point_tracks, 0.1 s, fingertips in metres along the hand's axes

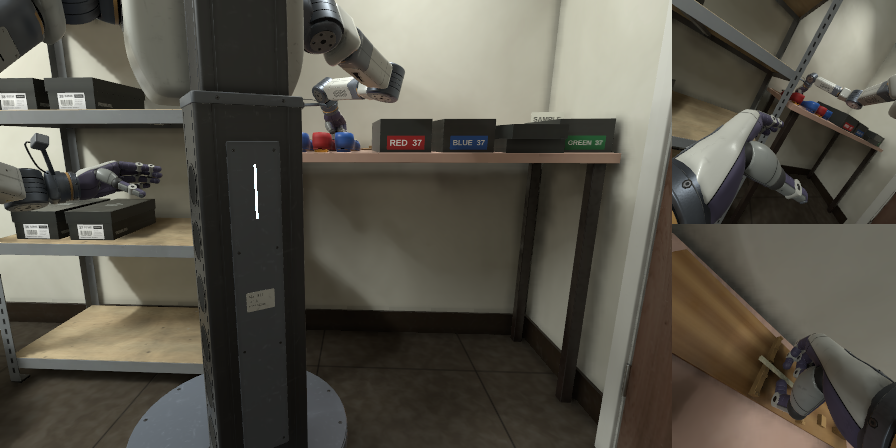R 0 -307 1498, 21 96 19, 12 -21 97, 9, tips 18 29 107, 18 62 108, 7 44 68, -10 42 60, -22 41 54. L -425 -96 866, 95 19 23, 10 53 -84, 96, tips 15 12 123, 21 -106 124, 4 -106 125, -13 -107 122, -28 -104 102. Base. Camera 854, 0 -98 -21
0: (328.4, 113.6, 1.476)
1: (334.6, 144.6, 1.484)
2: (335.4, 144.5, 1.512)
3 thumb: (0.018, 0.029, 0.107)
4 index: (0.018, 0.062, 0.108)
5 middle: (0.007, 0.044, 0.068)
6 ring: (-0.010, 0.042, 0.060)
7 little: (-0.022, 0.041, 0.054)
10: (89.0, 168.8, 0.838)
11: (139.0, 192.3, 0.818)
12: (154.9, 170.0, 0.915)
13 thumb: (0.015, 0.012, 0.123)
14 index: (0.021, -0.106, 0.124)
15 middle: (0.004, -0.106, 0.125)
16 ring: (-0.013, -0.107, 0.122)
17 little: (-0.028, -0.104, 0.102)
base: (0.000, 0.000, 0.000)

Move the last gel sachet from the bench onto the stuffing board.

0: (328.4, 112.9, 1.475)
1: (334.6, 144.0, 1.484)
2: (335.4, 143.9, 1.511)
3 thumb: (0.018, 0.030, 0.107)
4 index: (0.018, 0.063, 0.108)
5 middle: (0.007, 0.044, 0.073)
6 ring: (-0.010, 0.040, 0.064)
7 little: (-0.022, 0.040, 0.057)
